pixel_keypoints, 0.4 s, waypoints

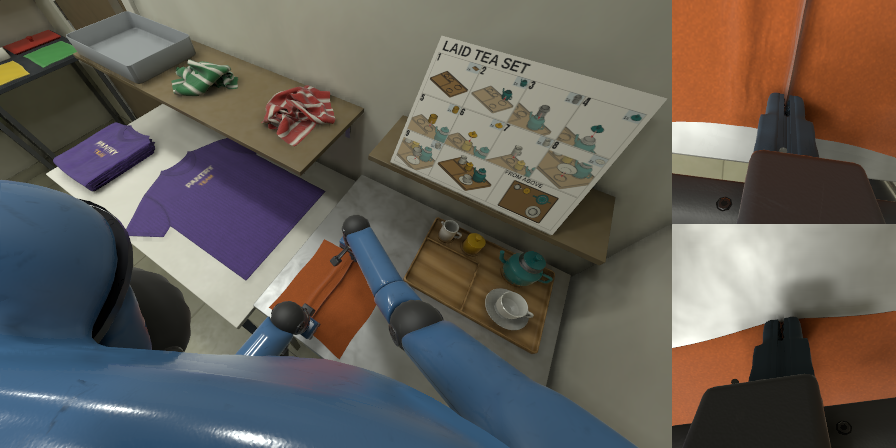R 68 114 960, 6 46 89, 82 48 -30, 2. L -85 301 839, 12 38 92, 82 48 -30, 2. Base. Head 19 57. Camera 884, 0 -54 -84

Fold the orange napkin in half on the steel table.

R519520475518541477520543480 L461636471474646472466638476 B500500500 E499500
